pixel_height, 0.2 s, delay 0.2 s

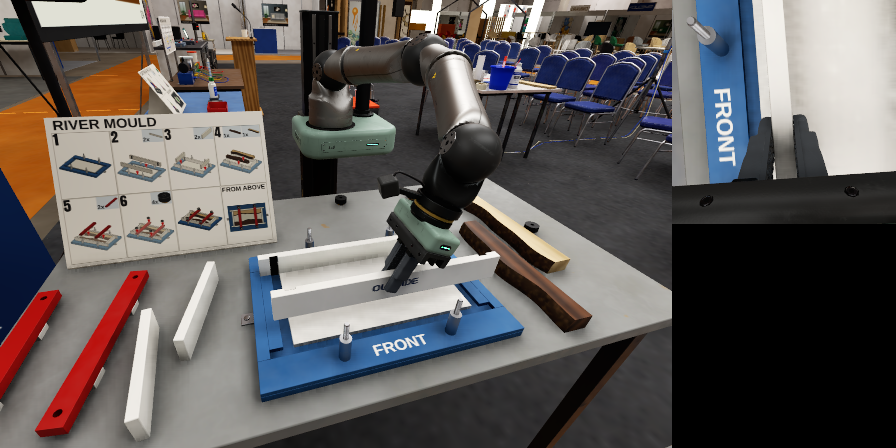R 96 346 384, -38 92 -10, -28 -1 96, 15. Base. Camera 437, 1 53 85, 100 -3 0

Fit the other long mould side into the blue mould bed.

R390309061500500499485 B500500500
